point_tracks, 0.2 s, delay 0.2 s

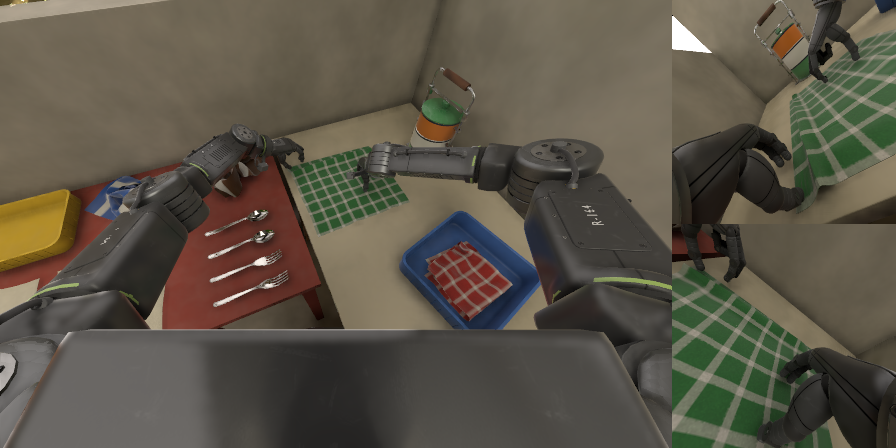R 89 -142 730, 0 50 87, -12 -86 49, 60, tips 13 3 105, 20 76 105, 5 75 105, -8 33 56, -17 33 50. L -141 -211 770, 21 35 91, -80 60 -5, 34, tips 13 -16 104, 20 -62 105, 5 -62 105, -8 -34 55, -18 -33 50. Base. Head 0 60. Camera 1380, 0 -50 -87
0: (366.8, 150.8, 0.626)
1: (364.5, 189.0, 0.711)
2: (360.0, 170.3, 0.750)
3: (0.013, 0.003, 0.105)
4: (0.020, 0.076, 0.105)
5: (0.005, 0.075, 0.105)
6: (-0.008, 0.033, 0.056)
7: (-0.017, 0.033, 0.050)
10: (278.8, 137.0, 0.660)
11: (287.7, 166.1, 0.768)
12: (300.3, 156.9, 0.771)
13: (0.013, -0.016, 0.104)
14: (0.020, -0.062, 0.105)
15: (0.005, -0.062, 0.105)
16: (-0.008, -0.034, 0.055)
17: (-0.018, -0.033, 0.050)
base: (0.000, 0.000, 0.000)
head: (0.000, 1.046)

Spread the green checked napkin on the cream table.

0: (366.3, 153.0, 0.634)
1: (364.1, 190.6, 0.718)
2: (359.7, 171.9, 0.758)
6: (-0.008, 0.034, 0.055)
7: (-0.017, 0.033, 0.049)
10: (278.7, 137.9, 0.663)
11: (287.2, 167.1, 0.771)
12: (300.8, 157.1, 0.774)
13: (0.012, -0.011, 0.105)
15: (0.005, -0.062, 0.106)
17: (-0.017, -0.033, 0.050)
head: (0.002, 1.046)
